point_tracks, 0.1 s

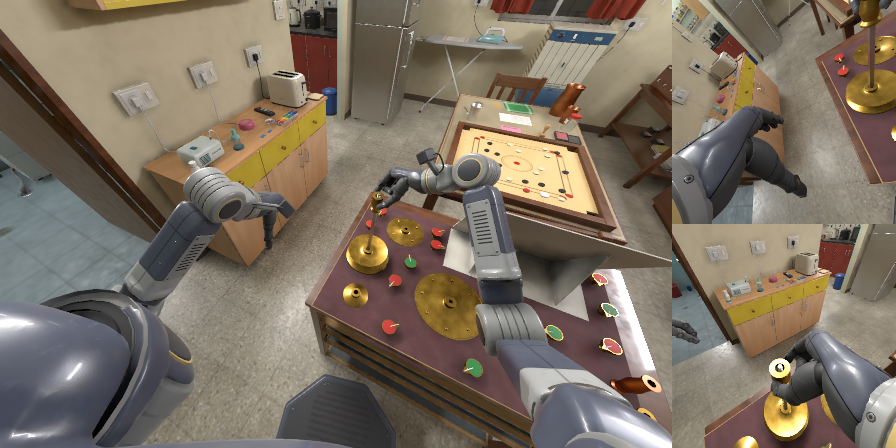R 114 -65 608, -61 60 52, -20 -75 63, 15, tips 15 24 124, 15 64 126, 7 45 63, -10 43 56, -22 42 51. L -151 8 582, 0 65 76, -21 74 -64, 96, tips 15 12 123, 21 -106 124, 4 -106 125, -13 -107 122, -28 -104 102. Base. Head 12 49. Camera 1528, 0 -65 -76
0: (411.7, 166.5, 0.546)
1: (379.1, 203.4, 0.597)
2: (375.0, 194.5, 0.619)
3: (0.015, 0.024, 0.124)
4: (0.015, 0.064, 0.126)
5: (0.007, 0.045, 0.063)
6: (-0.010, 0.043, 0.056)
7: (-0.022, 0.042, 0.051)
10: (265.9, 190.8, 0.491)
11: (267.9, 243.8, 0.545)
12: (284.7, 210.2, 0.619)
13: (0.015, 0.012, 0.123)
14: (0.021, -0.106, 0.124)
15: (0.004, -0.106, 0.125)
16: (-0.013, -0.107, 0.122)
17: (-0.028, -0.104, 0.102)
base: (0.000, 0.000, 0.000)
head: (0.211, 0.861)

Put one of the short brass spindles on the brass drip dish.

0: (407.1, 181.8, 0.582)
1: (376.0, 213.5, 0.638)
2: (373.8, 208.4, 0.651)
3: (0.017, 0.041, 0.120)
4: (0.018, 0.049, 0.121)
6: (-0.010, 0.042, 0.056)
10: (265.9, 190.9, 0.491)
11: (267.9, 243.8, 0.545)
12: (284.6, 210.2, 0.619)
